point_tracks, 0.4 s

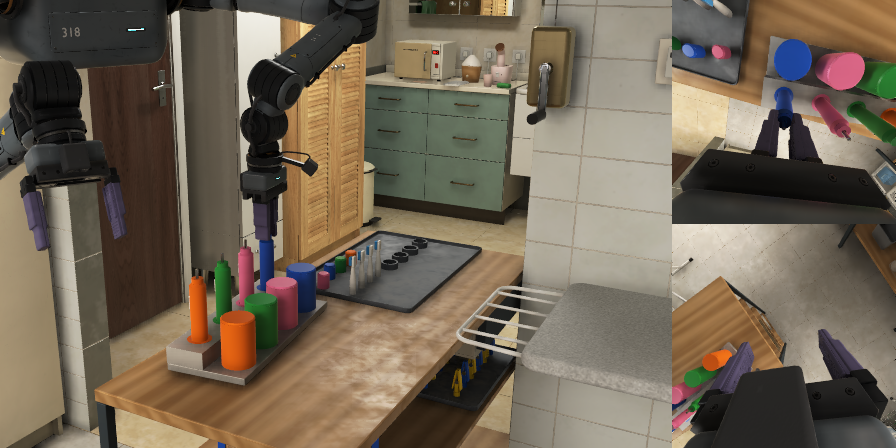R -341 14 1066, 24 97 -10, -80 14 -58, 94. L -134 15 1528, -1 96 29, -37 27 -89, 19. Camera 619, 1 -96 -29
0: (62.4, 147.6, 1.078)
1: (121.4, 227.3, 1.099)
2: (37.4, 239.7, 1.032)
10: (264.1, 169.6, 1.493)
11: (260.6, 233.4, 1.511)
12: (269.6, 227.8, 1.546)

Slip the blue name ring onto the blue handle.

0: (62.4, 147.6, 1.078)
1: (121.4, 227.4, 1.099)
2: (37.3, 239.7, 1.033)
10: (264.1, 170.1, 1.494)
11: (258.9, 234.9, 1.506)
12: (271.4, 227.1, 1.553)
